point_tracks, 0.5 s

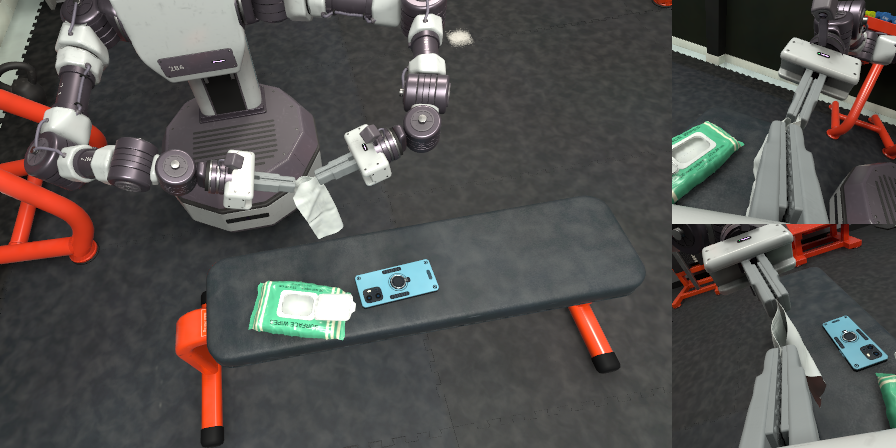R -76 -76 875, 97 8 25, 7 84 -53, 1. L -42 -86 854, -91 41 6, -33 -79 52, 2. Camera 1301, -7 -53 -85
0: (234.8, 178.1, 0.845)
1: (296.7, 180.1, 0.881)
2: (296.9, 188.7, 0.869)
10: (369.8, 152.3, 0.847)
11: (311.4, 174.5, 0.859)
12: (314.7, 182.7, 0.848)

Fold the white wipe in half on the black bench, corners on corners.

0: (237.3, 165.4, 0.860)
1: (298.3, 173.9, 0.887)
2: (297.3, 181.9, 0.877)
10: (369.7, 152.3, 0.847)
11: (311.4, 174.7, 0.859)
12: (314.6, 182.6, 0.848)
